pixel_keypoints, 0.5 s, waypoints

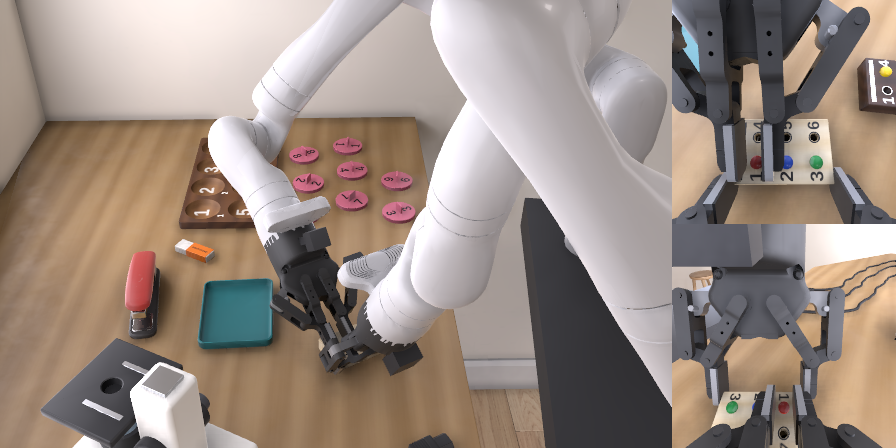R 1 139 996, 44 83 -36, -87 29 -40, 15. L 36 165 990, -24 45 86, 87 -29 39, 74. Camera 733, -1 -81 -58

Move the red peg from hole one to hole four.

R461542500506653497493662503 L554647503554676500498712504
